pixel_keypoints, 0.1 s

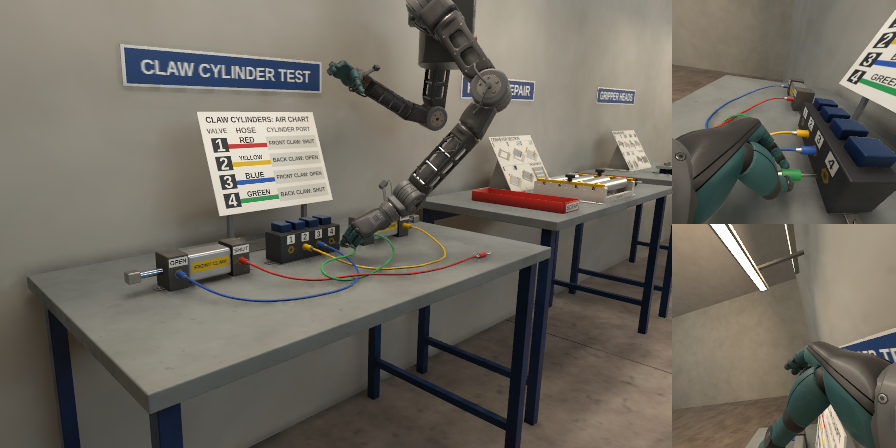R 44 -477 1692, 11 60 -80, -71 -51 -48, 96, tips 15 -12 123, 21 106 124, 4 106 125, -13 107 122. L 30 53 1475, -54 64 55, 59 -17 79, 3, tips 13 -34 124, 16 -59 125, 6 -46 62, -11 -43 55. Base. Camera 413, 1 -98 -21

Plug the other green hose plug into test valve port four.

R508264500t500500500i500500500m500500500r500500500 L532486502510525500507526504t502486496i502513495m500500500r500500500 B500500500
